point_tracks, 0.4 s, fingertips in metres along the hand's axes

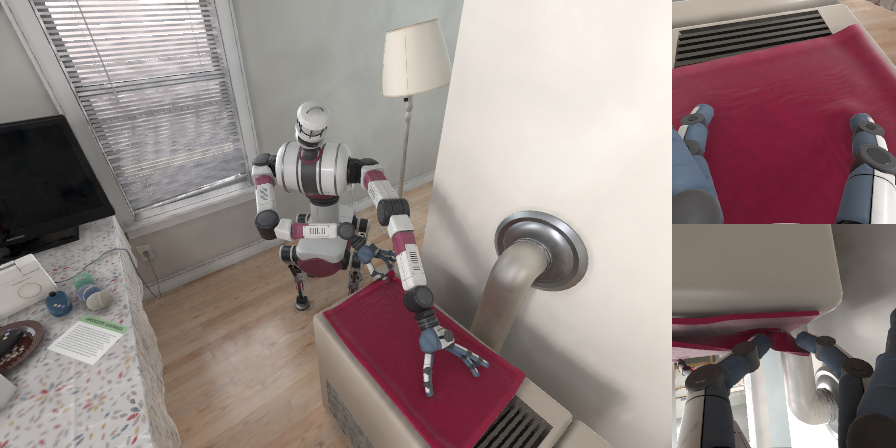R 202 195 1222, 69 72 -2, 57 -53 62, 24, tips 0 -22 145, 23 94 136, 0 19 147, -23 94 136. L 323 435 862, 31 89 -34, -95 26 -20, 126, tips 0 74 145, 23 -102 129, 0 -74 146, -23 -101 130. Camera 1615, -3 -82 -57
0: (365.2, 250.3, 1.224)
1: (383.6, 275.8, 1.209)
2: (388.8, 268.8, 1.236)
3 thumb: (0.000, -0.022, 0.145)
4 index: (0.023, 0.094, 0.136)
5 middle: (0.000, 0.019, 0.147)
6 ring: (-0.023, 0.094, 0.136)
10: (432.9, 335.7, 0.903)
11: (427.9, 388.8, 0.847)
12: (473.5, 370.0, 0.876)
13 thumb: (0.000, 0.074, 0.145)
14 index: (0.023, -0.102, 0.129)
15 middle: (0.000, -0.074, 0.146)
16 ring: (-0.023, -0.101, 0.130)

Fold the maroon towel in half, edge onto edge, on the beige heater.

0: (365.2, 250.6, 1.226)
1: (382.2, 278.0, 1.203)
2: (390.0, 267.5, 1.244)
3 thumb: (0.000, -0.033, 0.145)
4 index: (0.023, 0.102, 0.129)
5 middle: (0.000, 0.031, 0.147)
6 ring: (-0.023, 0.102, 0.129)
10: (430.2, 325.6, 0.900)
11: (425.1, 378.2, 0.848)
12: (470.2, 359.2, 0.879)
13 thumb: (0.000, 0.076, 0.145)
16 ring: (-0.023, -0.102, 0.129)
